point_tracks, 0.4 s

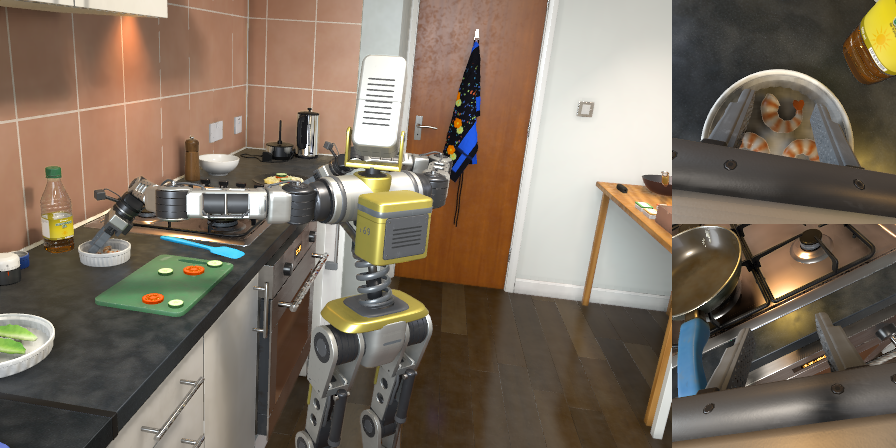R -101 -141 2063, -78 38 50, 44 -23 87, 60. L -682 62 1657, -65 76 1, -32 -29 90, 56. Base. Camera 618, 6 -96 -29
0: (332.9, 168.2, 2.003)
1: (300.8, 184.9, 2.028)
2: (311.8, 180.9, 2.098)
10: (120.9, 212.7, 1.656)
11: (93.9, 240.5, 1.692)
12: (92.6, 249.4, 1.623)
base: (0.000, 0.000, 0.000)

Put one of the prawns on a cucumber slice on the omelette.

0: (332.9, 168.2, 2.004)
1: (300.8, 184.9, 2.028)
2: (311.8, 180.9, 2.098)
10: (121.2, 218.0, 1.660)
11: (94.3, 245.6, 1.697)
12: (92.9, 254.7, 1.628)
